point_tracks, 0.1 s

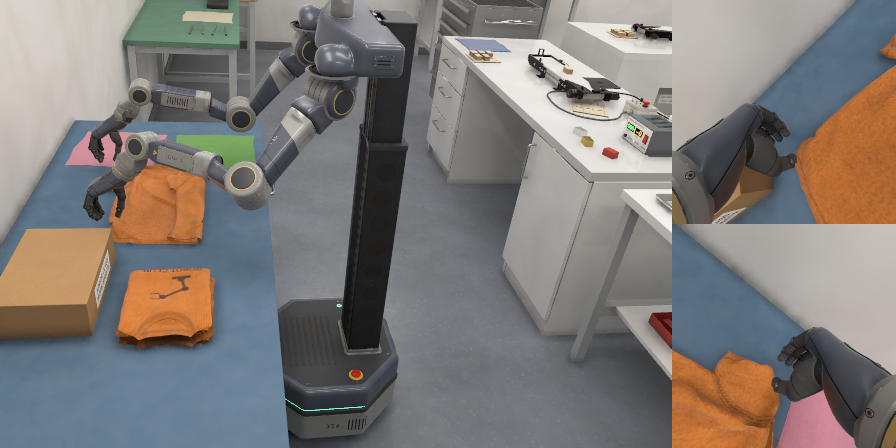R -706 -206 1879, -7 85 52, -99 2 -17, 27, tips 15 26 124, 21 68 126, 4 68 125, -13 68 122, -28 70 110. L -600 -31 1607, -7 85 52, 100 6 4, 29, tips 15 -25 124, 21 -69 125, 4 -69 125, -12 -69 122, -27 -72 109. Base. Camera 1727, 7 -85 -52
0: (102.3, 120.0, 1.817)
1: (115.0, 156.6, 1.883)
2: (99.1, 156.5, 1.875)
3: (0.015, 0.026, 0.124)
4: (0.021, 0.068, 0.126)
5: (0.004, 0.068, 0.125)
6: (-0.013, 0.068, 0.122)
7: (-0.028, 0.070, 0.110)
10: (102.4, 170.7, 1.545)
11: (117.6, 211.9, 1.608)
12: (98.9, 210.9, 1.606)
13: (0.015, -0.025, 0.124)
14: (0.021, -0.069, 0.125)
15: (0.004, -0.069, 0.125)
16: (-0.012, -0.069, 0.122)
17: (-0.027, -0.072, 0.109)
base: (0.000, 0.000, 0.000)

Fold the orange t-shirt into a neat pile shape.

0: (101.3, 127.8, 1.829)
1: (113.7, 163.9, 1.895)
2: (98.0, 163.8, 1.887)
6: (-0.013, 0.069, 0.122)
10: (103.0, 179.7, 1.559)
11: (118.1, 220.0, 1.622)
12: (99.4, 219.3, 1.619)
